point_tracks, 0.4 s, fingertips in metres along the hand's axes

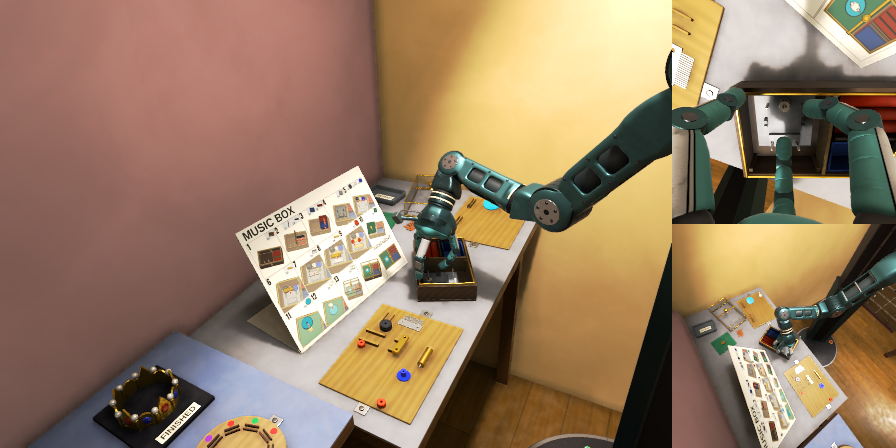R 232 96 1154, -3 87 50, 58 -39 72, 60, tips 0 -53 156, 27 15 152, -27 16 153. Base. Camera 734, -10 -87 -48
0: (435.1, 219.6, 1.095)
1: (421.0, 269.0, 1.126)
2: (435.2, 254.7, 1.183)
3 thumb: (0.000, -0.053, 0.156)
4 index: (0.027, 0.015, 0.152)
5 middle: (-0.027, 0.016, 0.153)
base: (0.000, 0.000, 0.000)

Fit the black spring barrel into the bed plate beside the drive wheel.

0: (427.9, 222.3, 1.073)
1: (412.0, 273.8, 1.096)
2: (429.3, 258.7, 1.161)
3 thumb: (0.000, -0.068, 0.155)
5 middle: (-0.026, 0.016, 0.152)
